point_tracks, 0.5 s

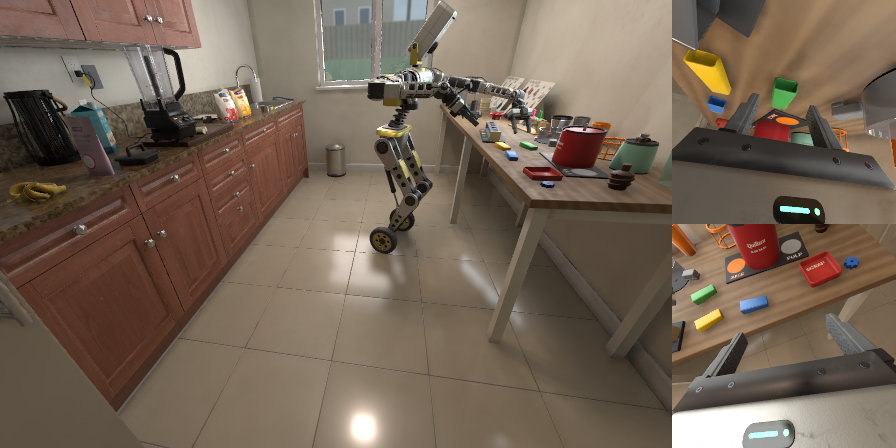R 632 -468 1275, 76 65 4, -36 48 -80, 110. L 1033 -516 1558, 7 99 -11, 100 -6 3, 66. Base. Camera 1247, -4 -87 -50
0: (454.6, 102.2, 1.270)
1: (473.7, 117.4, 1.327)
2: (474.8, 122.6, 1.223)
10: (518.2, 109.5, 1.571)
11: (528.9, 129.5, 1.559)
12: (513.7, 130.4, 1.556)
base: (0.000, 0.000, 0.000)

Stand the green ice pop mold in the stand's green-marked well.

10: (518.3, 118.2, 1.580)
11: (531.7, 136.1, 1.544)
12: (516.2, 137.0, 1.543)
